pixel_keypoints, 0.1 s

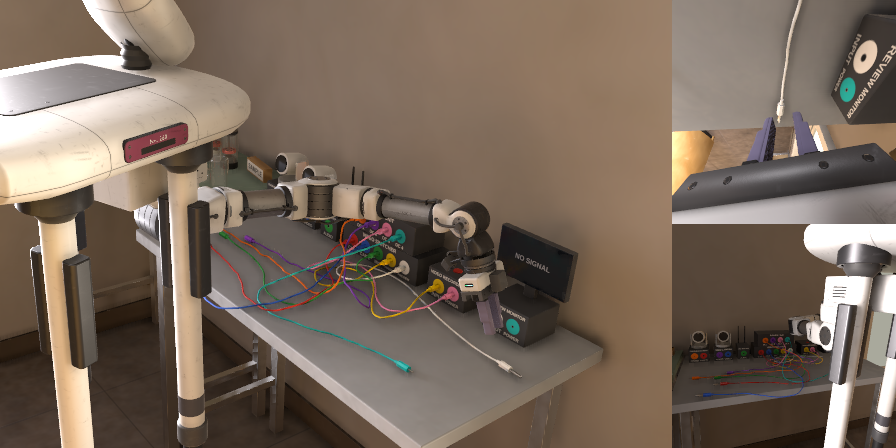R 321 206 1582, 25 95 17, 59 -29 75, 26. Base. Camera 1729, 6 -92 -40

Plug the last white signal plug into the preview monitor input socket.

R652582496656672494670662491 B500500500
